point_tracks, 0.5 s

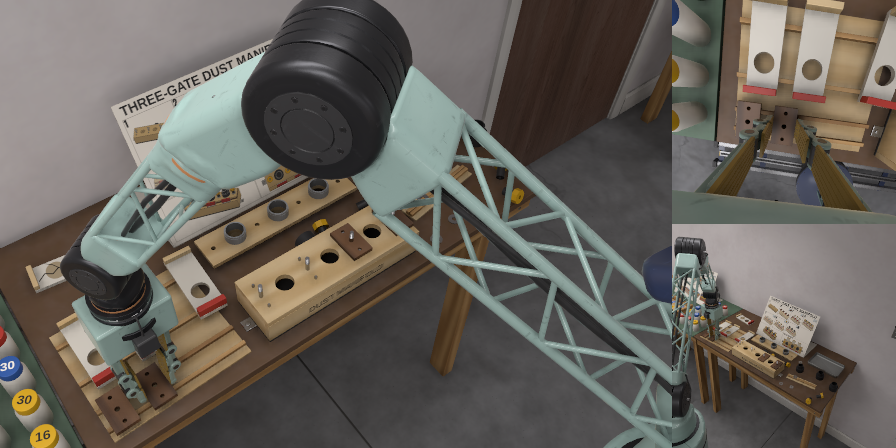R -308 260 1180, -2 64 77, 78 -47 41, 43. Camera 1117, 1 -64 -77
0: (137.0, 341.4, 1.089)
1: (134.5, 388.8, 1.167)
2: (167.6, 367.7, 1.193)

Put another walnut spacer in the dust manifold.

0: (143.9, 317.6, 1.063)
1: (143.4, 366.2, 1.144)
2: (172.3, 348.0, 1.166)
